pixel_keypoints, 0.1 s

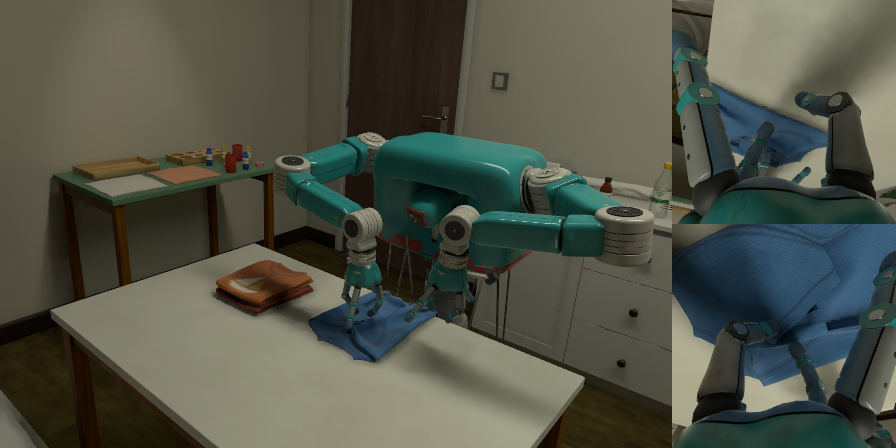R 64 206 1268, 2 95 30, 93 9 -37, 20, tips 0 -17 123, 96 0 109, 0 16 122, -97 0 108. L 230 193 1180, -10 89 43, 55 42 -73, 36, tips 0 24 123, 92 0 112, 0 -25 123, -96 0 109. Base. Camera 655, 3 -94 -33

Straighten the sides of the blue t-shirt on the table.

R526563502516630502535635500t500500500i500500500m500502501r500500501 L614559500611639502595620498t500501500i504500496m500499500r500500500 B500500500
